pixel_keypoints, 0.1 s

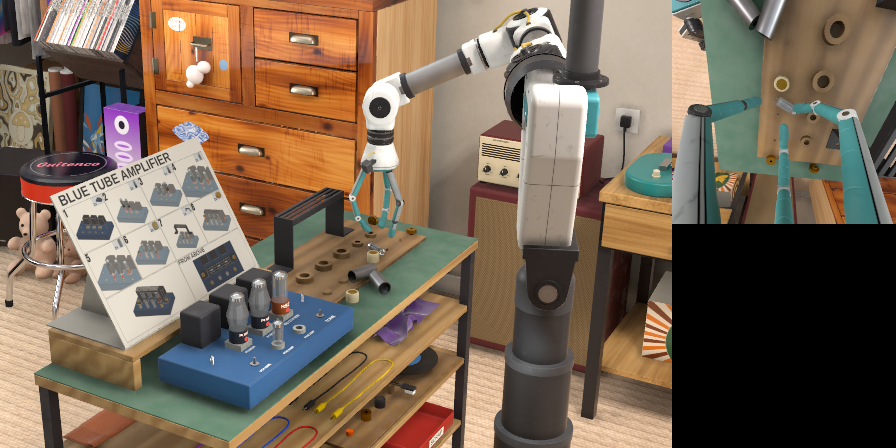R 97 6 2486, -1 93 37, -61 -29 74, 46, tips 0 -45 200, 19 11 199, -19 11 199. Base. Camera 992, 1 -93 -37

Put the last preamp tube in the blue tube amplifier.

R538435506545514507530502505t500500500i500500500m500500500
